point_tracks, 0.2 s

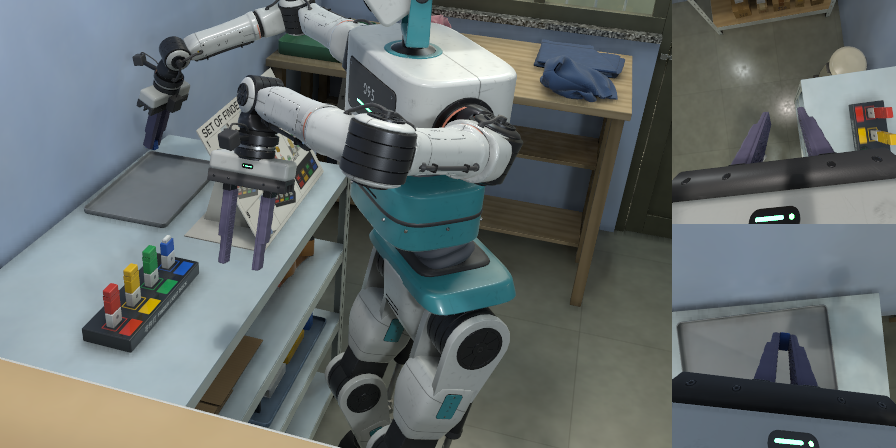R -454 -205 2033, -34 71 62, 52 -41 75, 16. L -151 55 1313, -14 97 18, -95 -19 23, 46. Base. Camera 962, 4 -86 -50
0: (161.4, 101.3, 1.959)
1: (146.3, 142.6, 2.020)
2: (156.3, 137.9, 2.047)
10: (249.7, 183.8, 1.291)
11: (221.3, 253.4, 1.321)
12: (259.4, 261.5, 1.305)
base: (0.000, 0.000, 0.000)

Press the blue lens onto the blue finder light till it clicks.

0: (155.3, 83.1, 1.925)
1: (141.2, 125.9, 1.986)
2: (148.5, 122.0, 2.007)
10: (249.8, 183.7, 1.291)
11: (221.3, 253.4, 1.321)
12: (259.5, 261.5, 1.305)
